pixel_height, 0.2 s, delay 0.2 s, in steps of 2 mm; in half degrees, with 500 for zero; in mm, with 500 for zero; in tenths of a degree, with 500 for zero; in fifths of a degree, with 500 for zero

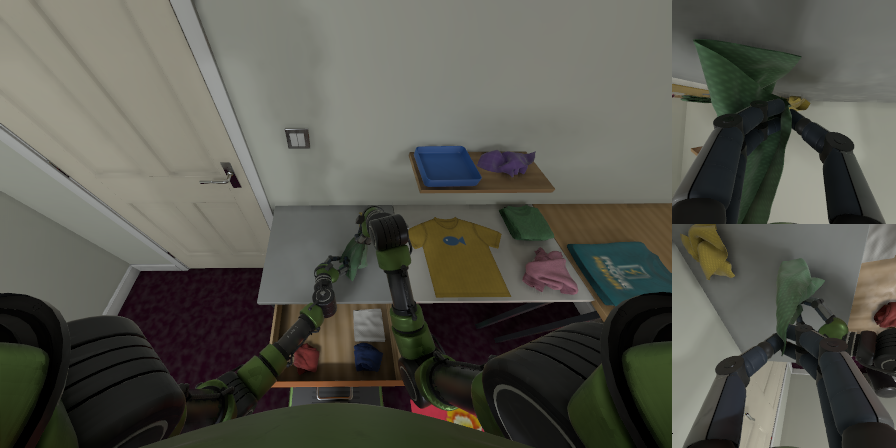R 82 634 398, -19 96 22, -7 21 -98, 0, tips 0 -7 146, 12 4 147, -12 3 147. L 28 840 406, 54 47 70, -79 0 61, 0, tips 0 8 146, 12 -8 147, -12 -7 147. Base. Head 0 55. Camera 1700, 0 82 57, 100 0 0

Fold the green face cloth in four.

R360234533500500500501t500513494i500490495m500490495 Lt500494499i500507500m500507499 B500500500
